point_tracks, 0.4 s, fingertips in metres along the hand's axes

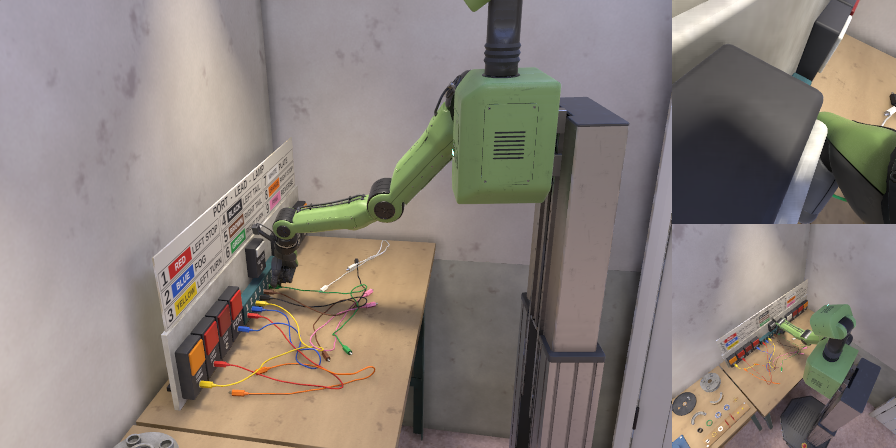R -174 187 1737, -24 97 1, 18 3 98, 1, tips 17 35 106, 18 57 109, 6 45 62, -10 43 56. Base. Camera 877, -4 -92 -39
0: (284.2, 247.7, 1.736)
1: (273.3, 288.6, 1.727)
2: (275.2, 288.1, 1.748)
3 thumb: (0.017, 0.035, 0.106)
4 index: (0.018, 0.057, 0.109)
5 middle: (0.006, 0.045, 0.062)
6 ring: (-0.010, 0.043, 0.056)
base: (0.000, 0.000, 0.000)

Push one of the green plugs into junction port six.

0: (279.2, 246.9, 1.735)
1: (267.9, 287.7, 1.726)
2: (269.9, 287.3, 1.746)
3 thumb: (0.021, 0.055, 0.093)
4 index: (0.023, 0.037, 0.095)
